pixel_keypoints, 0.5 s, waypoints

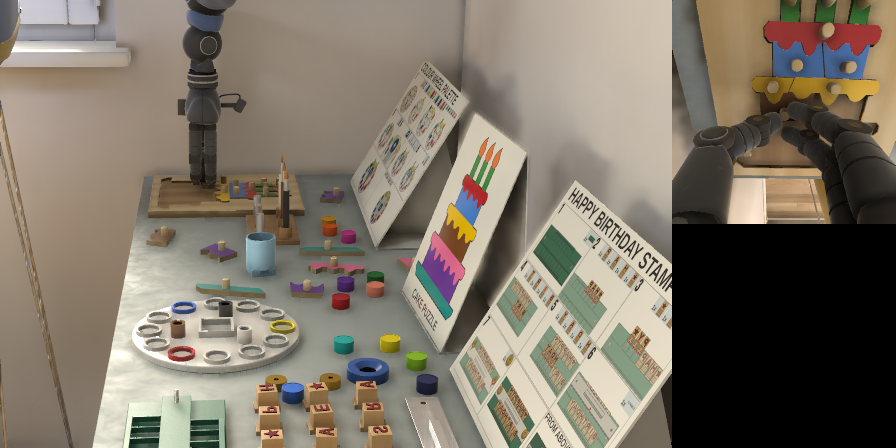R -266 -100 2255, -2 96 29, 8 30 -95, 1, tips 0 -13 176, 15 13 178, -15 7 177. Camera 648, 2 -95 -31

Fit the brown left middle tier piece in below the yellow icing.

R367337500368422501368428499t500496500i500503500m500503500
